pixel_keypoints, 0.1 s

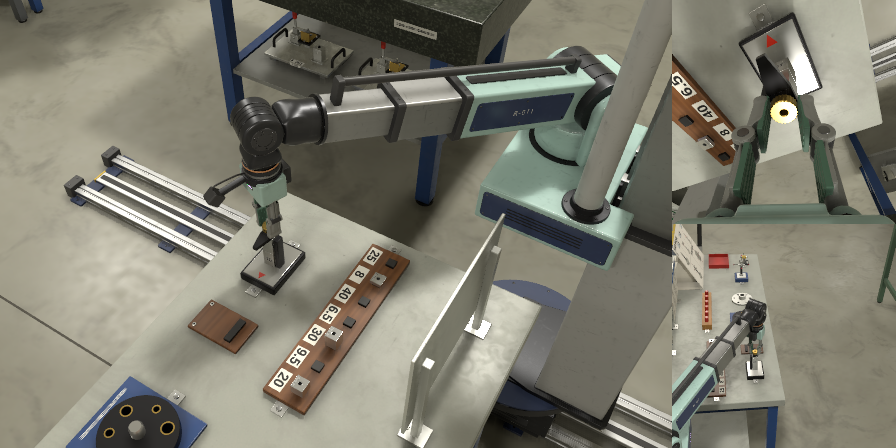R -122 -2 1247, 1 67 75, -57 -61 55, 24. Base. Camera 1057, -1 -67 -74

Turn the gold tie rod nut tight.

R426425499439509497424482501 B500500500
